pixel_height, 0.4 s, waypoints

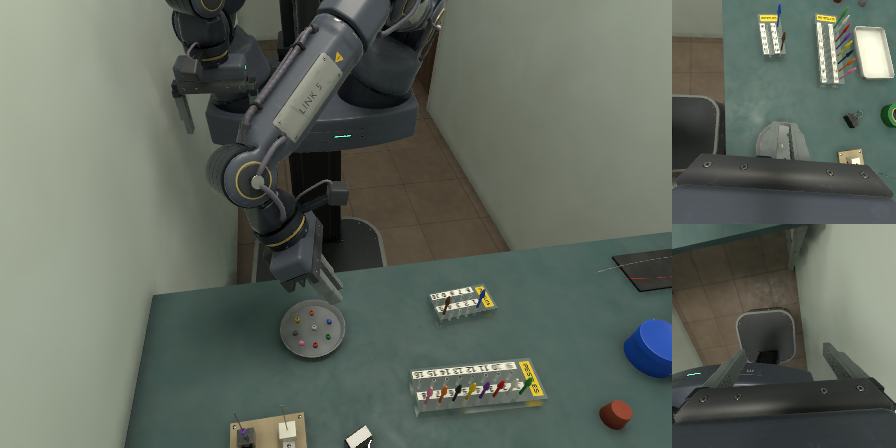R -206 412 663, 0 100 0, -100 0 -7, 110. L -5 502 361, 48 87 -11, -2 -11 -99, 14. Camera 599, 0 71 70, 100 0 0

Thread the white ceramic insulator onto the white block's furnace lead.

R222124187 L311314048509550485500
